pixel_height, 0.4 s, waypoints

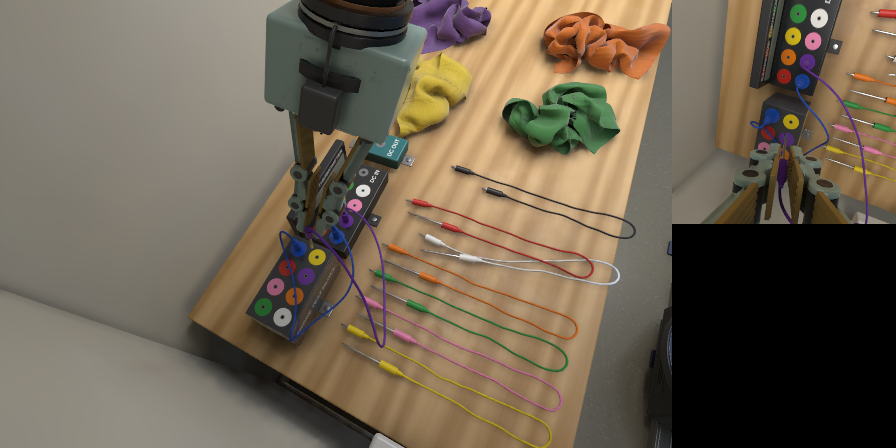R -87 404 238, -31 93 -21, 90 21 -38, 10. Base. Camera 615, -13 87 48, 99 14 0

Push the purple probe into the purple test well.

R295234186480510483490 B500500500
